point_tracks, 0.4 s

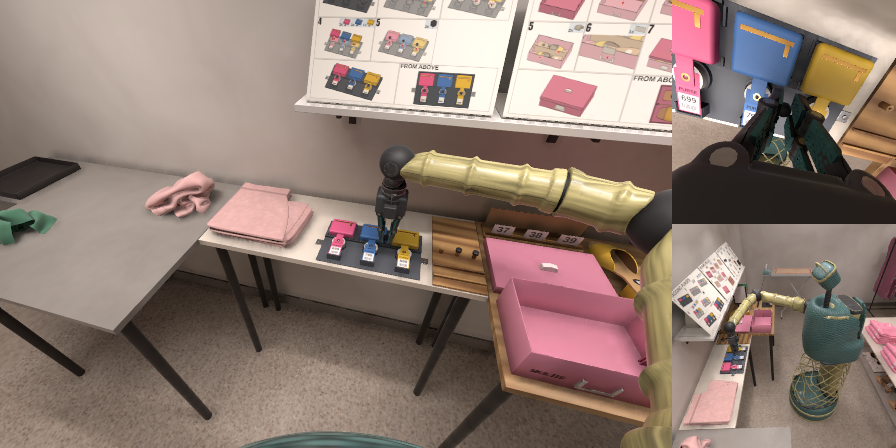R 150 29 828, 0 77 64, 97 16 -19, 13. Base. Camera 634, 0 -76 -65
0: (390.7, 199.4, 0.751)
1: (380.0, 231.9, 0.831)
2: (391.3, 233.7, 0.825)
base: (0.000, 0.000, 0.000)

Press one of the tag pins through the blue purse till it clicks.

0: (375.7, 200.8, 0.755)
1: (367.3, 233.0, 0.835)
2: (376.5, 234.6, 0.830)
